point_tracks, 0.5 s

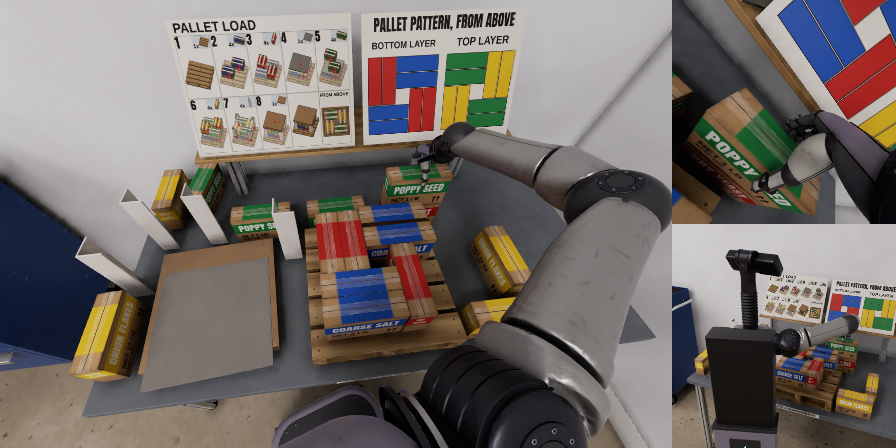R 232 -144 754, 0 60 80, -11 -79 60, 74, tips 13 -4 104, 18 83 105, 4 82 105, -11 83 103. Base. Head -23 53. Camera 729, 0 -60 -80
0: (429.9, 134.5, 0.658)
1: (423.1, 183.5, 0.725)
2: (413.3, 160.7, 0.782)
3: (0.013, -0.004, 0.104)
4: (0.018, 0.083, 0.105)
5: (0.004, 0.082, 0.105)
6: (-0.011, 0.083, 0.103)
base: (0.000, 0.000, 0.000)
head: (-0.401, 0.921)

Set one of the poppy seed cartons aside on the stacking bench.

0: (429.0, 137.2, 0.664)
1: (421.7, 184.0, 0.735)
2: (413.2, 164.1, 0.785)
3: (0.013, 0.005, 0.104)
4: (0.018, 0.075, 0.105)
5: (0.004, 0.073, 0.105)
6: (-0.011, 0.076, 0.103)
